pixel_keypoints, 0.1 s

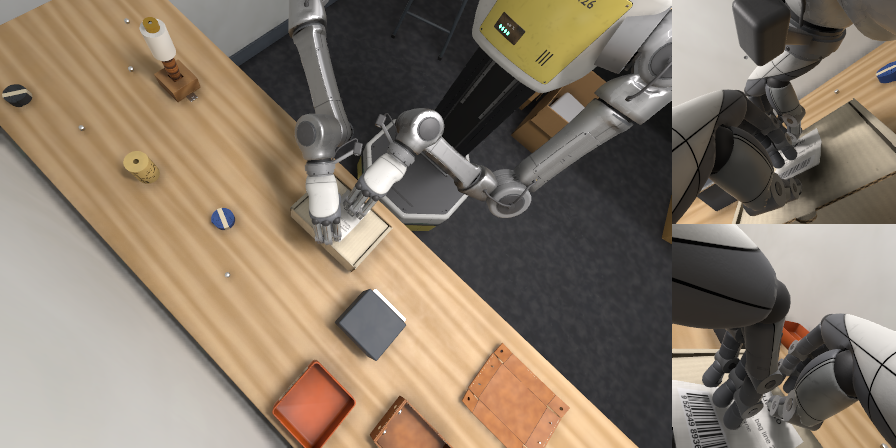R -7 19 765, 6 61 79, 4 79 -62, 11, tips 16 38 134, 25 64 136, 6 65 135, -11 66 132. L 45 -48 782, -37 55 75, 50 -56 66, 20, tips 15 -31 133, 25 -66 135, 6 -66 135, -11 -66 131. Base. Camera 825, 14 -27 -95

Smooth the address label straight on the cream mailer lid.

R491461510495499516495523502t497482503i500500500m500501500r500500500 L540419500522461504513476498t500504500i500499501m500500500r500499500
